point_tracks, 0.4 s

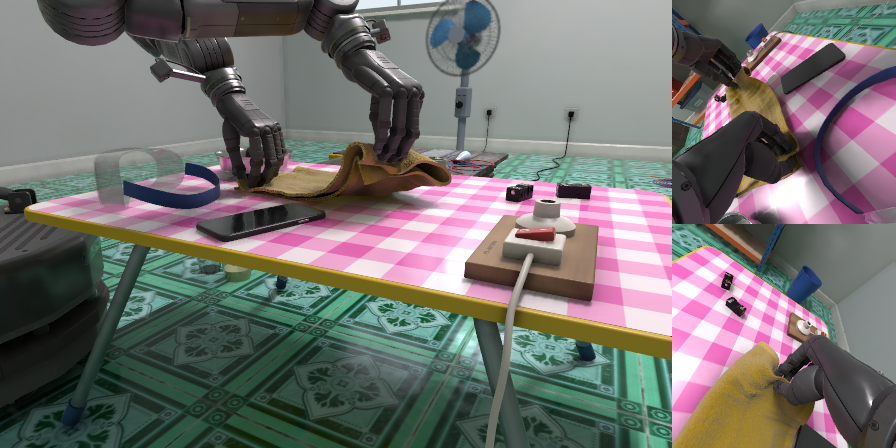R 81 -100 643, 1 96 28, 76 17 -63, 2, tips 14 34 125, 21 51 126, 3 52 125, -13 47 122, -27 49 109. L -141 -73 756, 0 96 28, -79 -17 59, 11, tips 15 -33 124, 21 -59 126, 4 -59 126, -13 -59 122, -28 -62 109. Camera 492, -1 -96 -28
0: (395.3, 59.6, 0.610)
1: (386.7, 150.4, 0.651)
2: (400.2, 151.6, 0.636)
3: (0.014, 0.034, 0.125)
4: (0.021, 0.051, 0.126)
5: (0.003, 0.052, 0.125)
6: (-0.013, 0.047, 0.122)
7: (-0.027, 0.049, 0.109)
10: (244.2, 102.4, 0.722)
11: (241.9, 177.2, 0.765)
12: (255.0, 179.4, 0.747)
13: (0.015, -0.033, 0.124)
14: (0.021, -0.059, 0.126)
15: (0.004, -0.059, 0.126)
16: (-0.013, -0.059, 0.122)
17: (-0.028, -0.062, 0.109)

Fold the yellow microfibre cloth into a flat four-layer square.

0: (395.3, 59.6, 0.610)
1: (387.5, 150.4, 0.650)
2: (399.5, 151.5, 0.637)
3: (0.019, 0.068, 0.109)
4: (0.019, 0.032, 0.117)
5: (0.004, 0.044, 0.121)
10: (245.5, 104.0, 0.722)
11: (245.3, 179.0, 0.762)
12: (253.7, 180.5, 0.750)
13: (0.015, -0.039, 0.125)
14: (0.021, -0.049, 0.125)
15: (0.004, -0.050, 0.126)
16: (-0.013, -0.049, 0.121)
17: (-0.028, -0.054, 0.109)
